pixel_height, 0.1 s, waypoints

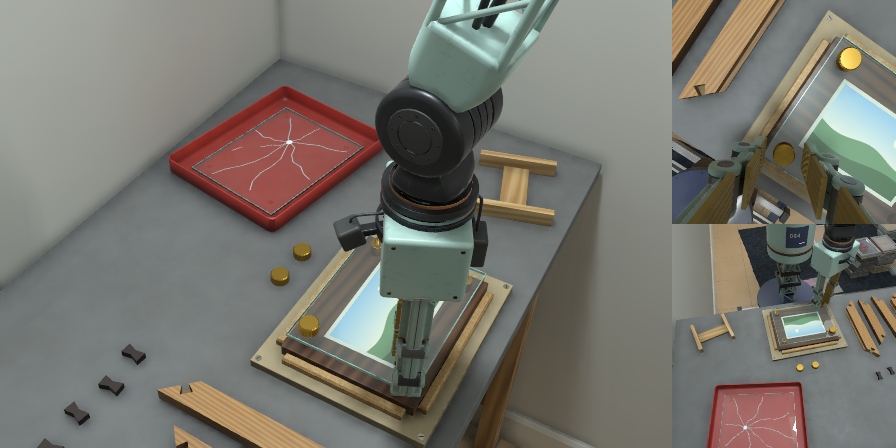R 97 734 574, 0 100 0, 6 0 100, 44. Camera 808, 2 68 74, 100 -2 0

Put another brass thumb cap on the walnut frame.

R406359074500499500500
